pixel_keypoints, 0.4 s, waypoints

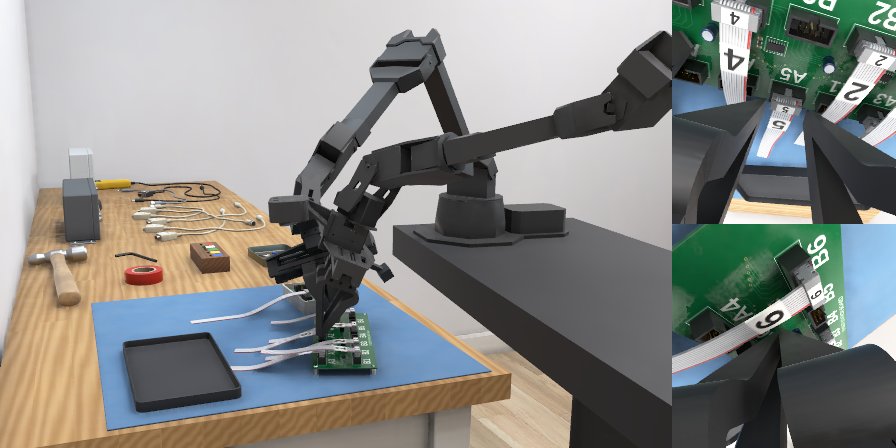R -3 124 969, 18 87 -46, 94 -30 -19, 0. L -19 123 907, -37 91 17, 2 19 -98, 24. Camera 331, 0 -98 -19

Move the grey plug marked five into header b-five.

R482519500490640500504634500 L521515502483655502484638502
